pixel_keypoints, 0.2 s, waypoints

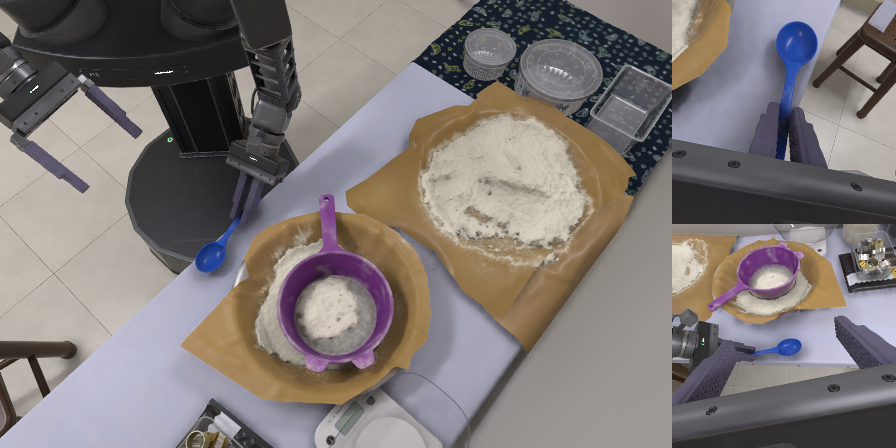R -355 -105 770, 66 64 39, -48 76 -44, 110. L -197 -19 1027, -35 87 35, -87 -43 22, 14. Camera 932, 0 -46 -89

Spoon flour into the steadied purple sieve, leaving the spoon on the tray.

R204313500300356500243443500 L420399467399478469408484472
